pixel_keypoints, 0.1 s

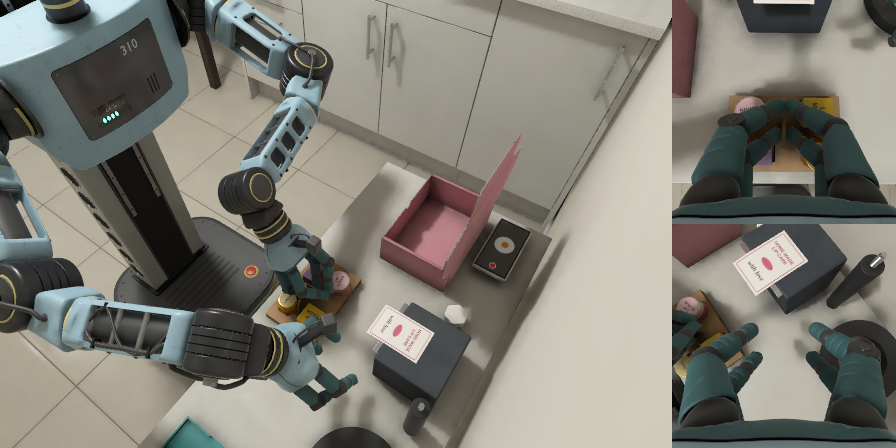R -6 206 664, 56 34 76, 34 74 -58, 52, tips 19 -34 131, 19 34 131, -19 34 131, -19 -34 131. L -31 115 796, 49 75 45, -58 66 -48, 0, tips 19 7 130, 19 -6 130, -19 -8 131, -19 8 131. Base. Camera 755, -2 -60 -80

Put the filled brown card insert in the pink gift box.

R442692500487672502504743498t500500500i500500500m500500500r500501500 L444509475t500498499i500503499m500504498r500495498
